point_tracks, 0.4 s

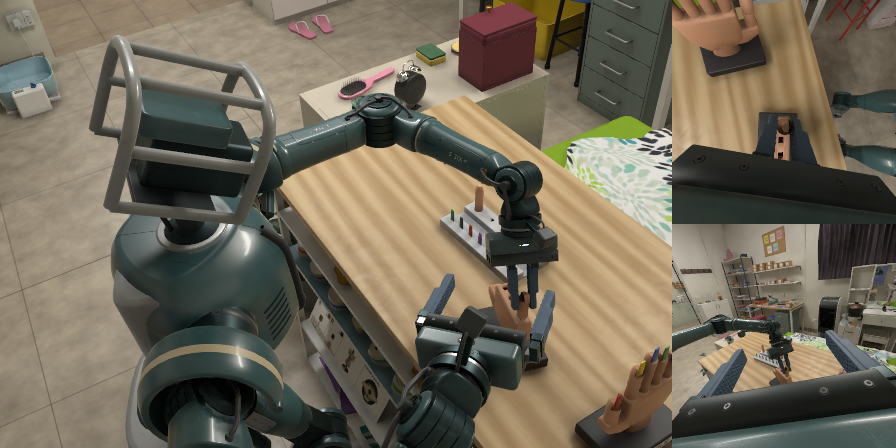R 190 83 843, 44 -58 69, 88 13 -46, 110. L 320 132 1214, 10 97 23, -99 9 5, 18. Base. Camera 1878, -10 -74 -66
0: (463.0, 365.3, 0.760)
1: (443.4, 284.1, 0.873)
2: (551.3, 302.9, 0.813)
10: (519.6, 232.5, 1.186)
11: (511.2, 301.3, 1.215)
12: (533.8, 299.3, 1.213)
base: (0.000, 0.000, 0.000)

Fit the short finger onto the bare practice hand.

0: (462.7, 365.2, 0.761)
1: (443.2, 284.0, 0.873)
2: (551.0, 302.8, 0.813)
10: (519.5, 234.7, 1.189)
11: (516.4, 302.8, 1.217)
12: (528.2, 301.8, 1.217)
